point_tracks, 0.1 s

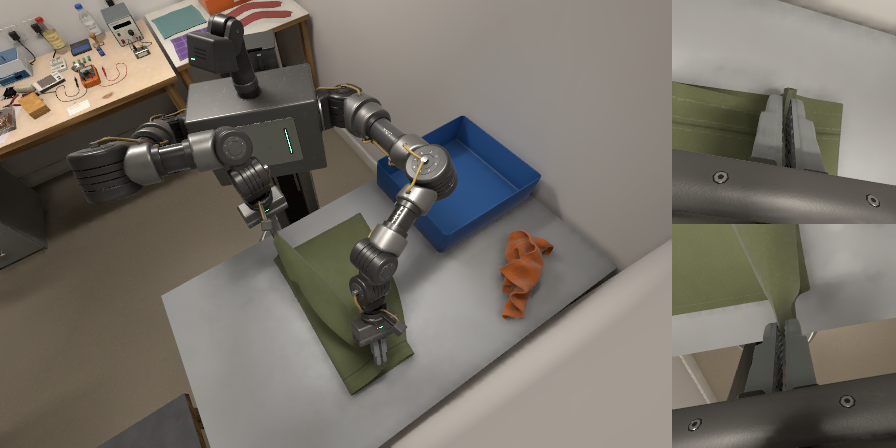R -172 8 916, 9 53 84, -84 50 -22, 5. L 111 336 849, 16 93 33, -91 27 -32, 5. Camera 996, -9 -53 -85
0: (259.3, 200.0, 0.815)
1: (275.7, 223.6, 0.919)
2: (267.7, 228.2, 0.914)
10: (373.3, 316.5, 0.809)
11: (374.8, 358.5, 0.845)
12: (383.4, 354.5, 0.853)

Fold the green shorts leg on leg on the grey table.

0: (257.7, 200.7, 0.815)
1: (274.0, 224.3, 0.919)
2: (266.4, 228.5, 0.914)
10: (370.9, 318.1, 0.807)
11: (372.5, 360.0, 0.843)
12: (380.5, 356.5, 0.850)
